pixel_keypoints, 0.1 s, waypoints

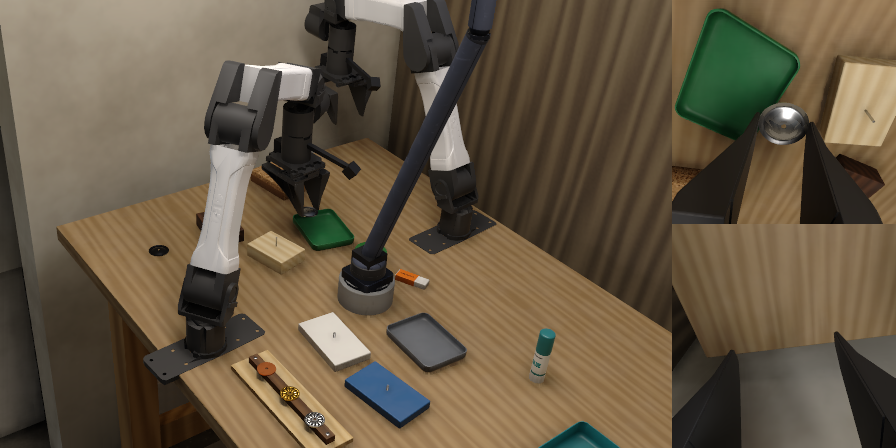R 27 -240 1910, -8 83 56, -77 31 -57, 75. L -52 -32 1656, -7 84 54, -72 33 -61, 37. Camera 946, 7 -84 -54

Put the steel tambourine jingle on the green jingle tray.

L493393522479480523499467520
